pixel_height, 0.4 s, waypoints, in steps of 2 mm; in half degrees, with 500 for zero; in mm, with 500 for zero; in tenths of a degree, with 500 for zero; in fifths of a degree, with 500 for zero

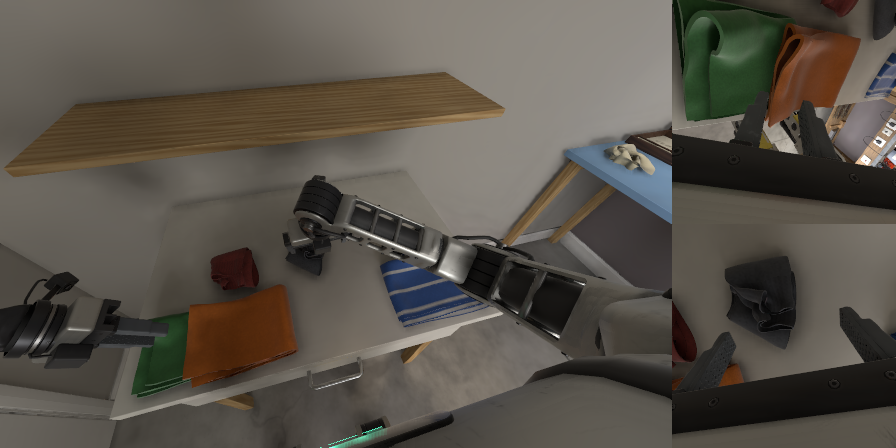R -41 448 336, -7 93 35, 97 -2 25, 110. L -318 439 130, 56 81 18, 78 -59 23, 33. Base. Head -14 49. Camera 1345, 0 75 66, 100 0 0

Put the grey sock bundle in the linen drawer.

R303240447497517501501 L152334453500500500500 B500500500
